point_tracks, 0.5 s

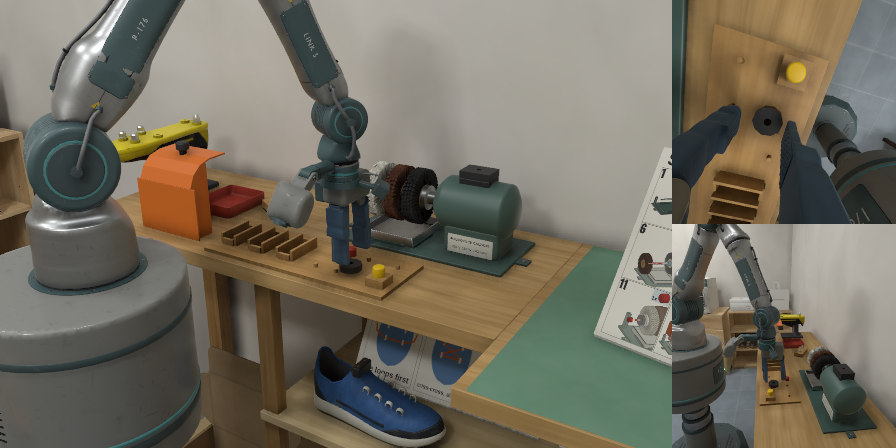R 11 56 1297, 2 93 37, -58 32 -75, 53. Base. Camera 569, -3 -93 -37
0: (340.0, 190.2, 1.253)
1: (353.0, 247.5, 1.325)
2: (329.5, 261.9, 1.270)
base: (0.000, 0.000, 0.000)

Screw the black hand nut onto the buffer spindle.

0: (342.8, 204.6, 1.264)
1: (354.8, 260.8, 1.336)
2: (331.8, 275.5, 1.280)
